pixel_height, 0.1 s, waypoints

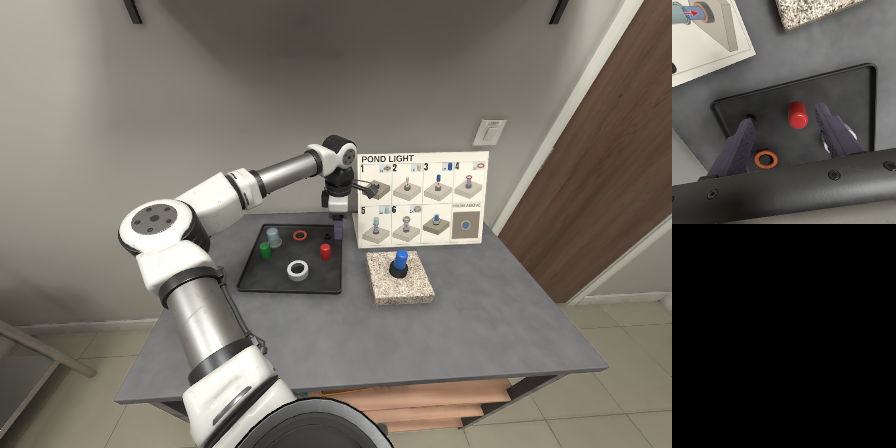R 8 435 505, 1 100 0, -5 0 -100, 66. Base. Head -12 40. Camera 557, 0 64 77, 100 0 0

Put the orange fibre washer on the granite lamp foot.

R311220102500500502500 B500500500 E501500
